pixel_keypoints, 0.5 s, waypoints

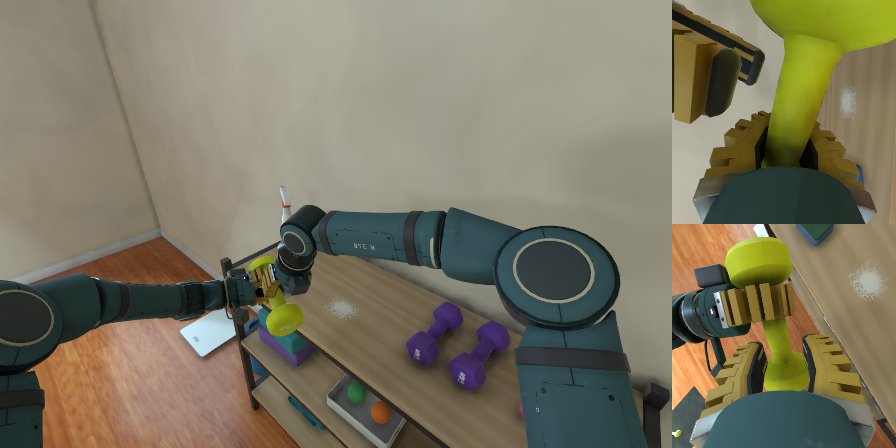R -110 134 651, -31 63 71, 89 -7 45, 41. L -134 140 719, 90 -10 43, -16 82 54, 10. Camera 676, 0 -88 -47

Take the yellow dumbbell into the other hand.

R491524414452583413494574438 L390600496443590493443581501
